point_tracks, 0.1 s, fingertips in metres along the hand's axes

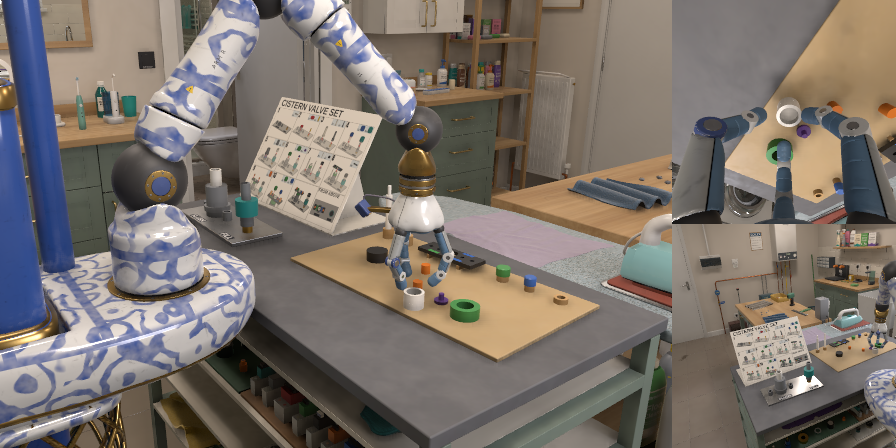R 133 89 1103, 0 95 32, 70 -23 67, 46, tips 0 -31 147, 27 16 146, -27 16 147. Base. Camera 503, 0 -95 -32
0: (415.2, 208.1, 1.064)
1: (400.4, 280.8, 1.081)
2: (424.6, 269.7, 1.125)
3 thumb: (0.000, -0.031, 0.147)
4 index: (0.027, 0.016, 0.146)
5 middle: (-0.027, 0.016, 0.147)
base: (0.000, 0.000, 0.000)

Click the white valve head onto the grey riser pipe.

0: (414.8, 215.0, 1.074)
1: (400.2, 287.0, 1.090)
2: (424.2, 275.7, 1.135)
3 thumb: (0.000, -0.030, 0.147)
4 index: (0.027, 0.016, 0.147)
5 middle: (-0.027, 0.016, 0.146)
